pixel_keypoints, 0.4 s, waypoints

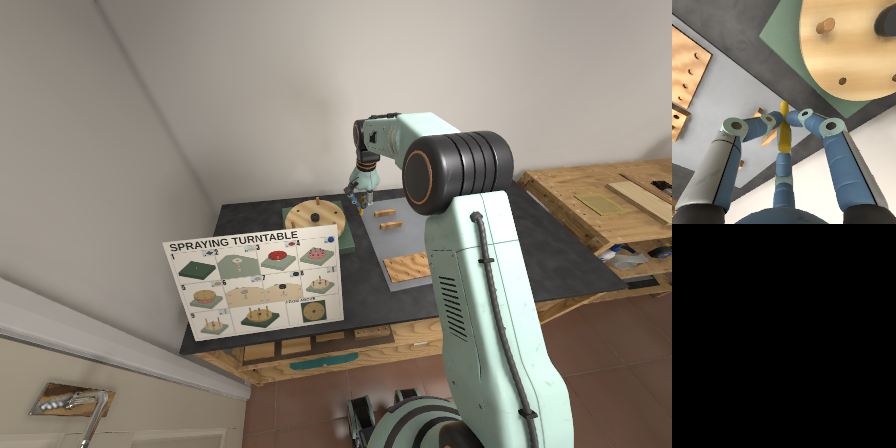R 91 -72 779, 1 67 75, -38 -69 62, 6, tips 0 -9 146, 9 6 146, -11 6 146. Base. Camera 692, 0 -67 -74

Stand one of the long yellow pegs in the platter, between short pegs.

R502416532503460533501456524t500514492i481489487m519490488
